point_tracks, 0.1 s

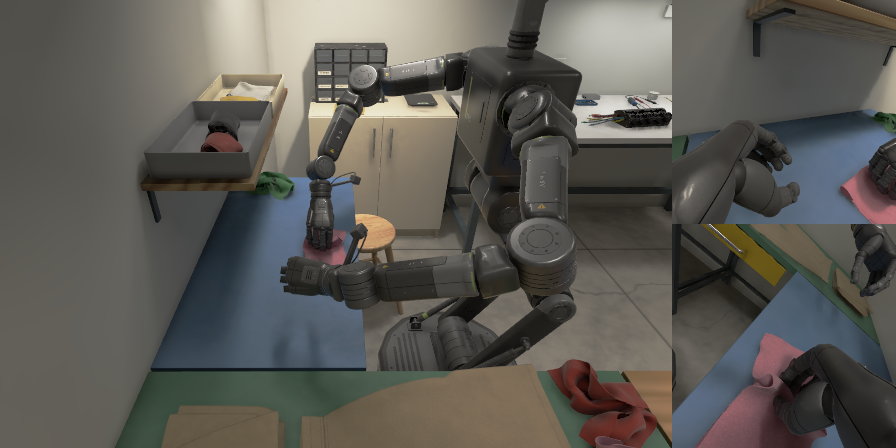R -27 60 1230, 1 84 55, 1 55 -84, 2, tips 16 41 121, 21 58 124, 4 60 124, -13 57 122, -28 59 110. L -69 106 946, -7 17 98, 97 22 3, 23, tips 15 -28 124, 21 -66 125, 4 -66 125, -13 -67 121, -28 -68 109. Base. Camera 1538, 0 -84 -55
0: (325.1, 208.7, 1.165)
1: (325.9, 241.2, 1.240)
2: (325.8, 245.7, 1.221)
3: (0.016, 0.041, 0.121)
4: (0.021, 0.058, 0.124)
5: (0.004, 0.060, 0.124)
6: (-0.013, 0.057, 0.122)
7: (-0.028, 0.059, 0.110)
10: (304.5, 266.1, 0.828)
11: (313.9, 271.9, 0.947)
12: (295.5, 267.8, 0.945)
13: (0.015, -0.028, 0.124)
14: (0.021, -0.066, 0.125)
15: (0.004, -0.066, 0.125)
16: (-0.013, -0.067, 0.121)
17: (-0.028, -0.068, 0.109)
base: (0.000, 0.000, 0.000)

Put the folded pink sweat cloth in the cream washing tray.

0: (325.3, 209.3, 1.166)
1: (326.1, 242.0, 1.240)
2: (326.1, 245.9, 1.224)
3: (0.017, 0.045, 0.120)
4: (0.020, 0.054, 0.124)
5: (0.004, 0.058, 0.124)
6: (-0.013, 0.056, 0.122)
7: (-0.028, 0.058, 0.110)
10: (304.5, 266.2, 0.828)
11: (313.8, 271.9, 0.947)
12: (295.5, 267.8, 0.945)
16: (-0.013, -0.066, 0.121)
17: (-0.028, -0.069, 0.109)
